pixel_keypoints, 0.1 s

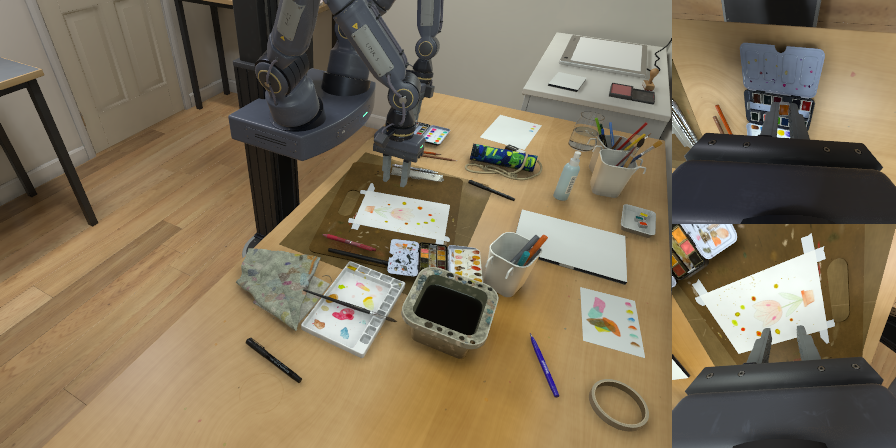R 147 -113 1088, 0 78 63, -86 -32 39, 36. L 262 -357 1474, -10 87 49, 49 -38 79, 14. Base. Camera 1438, 1 -78 -63

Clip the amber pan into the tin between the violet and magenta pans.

R562366500568436500548426500 L583291504577343501576345506 B500500500
